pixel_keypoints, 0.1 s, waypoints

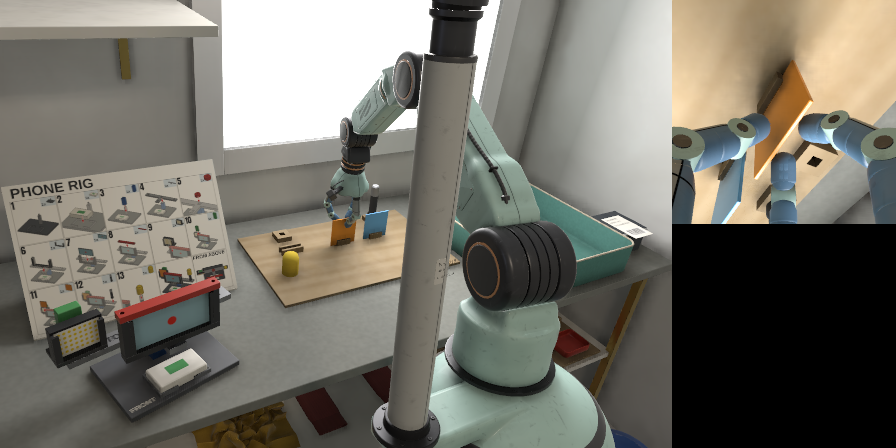R 22 -15 1459, -12 81 58, -46 -56 69, 23, tips 0 -19 147, 17 10 146, -17 9 147. Base. Camera 772, 8 -87 -48

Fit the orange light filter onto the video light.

R514431500510495503504484497t500506500i496497500m505498500 B500500500
